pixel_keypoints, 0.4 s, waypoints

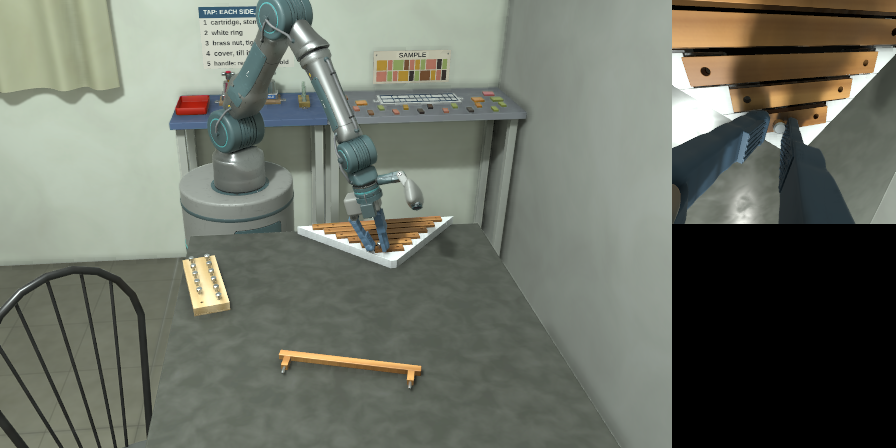R 116 54 1607, 27 88 39, 94 -16 -29, 18. Base. Camera 1584, 0 -89 -46

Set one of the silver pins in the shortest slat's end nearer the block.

R534463497537528498554525497 B500500500
